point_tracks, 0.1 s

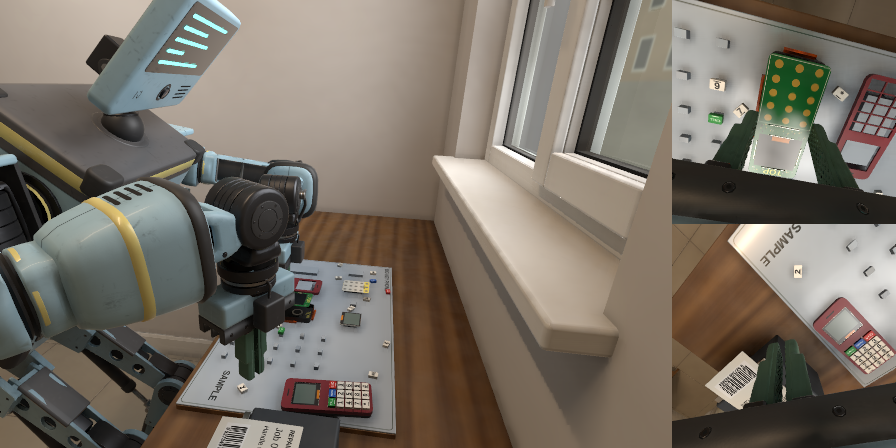R -109 182 497, -5 94 34, 60 -24 76, 6. L -112 140 780, -5 94 34, 12 -33 93, 52. Base. Camera 460, 4 -94 -34
0: (247.9, 281.9, 0.456)
1: (242.9, 369.7, 0.487)
2: (258.1, 359.3, 0.507)
10: (279.4, 237.1, 0.739)
11: (284.0, 283.6, 0.813)
12: (274.8, 301.3, 0.746)
base: (0.000, 0.000, 0.000)

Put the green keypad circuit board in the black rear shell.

0: (247.9, 281.9, 0.456)
1: (242.2, 370.2, 0.486)
2: (258.8, 358.9, 0.508)
10: (281.2, 245.2, 0.745)
11: (284.4, 291.7, 0.815)
12: (276.7, 307.3, 0.757)
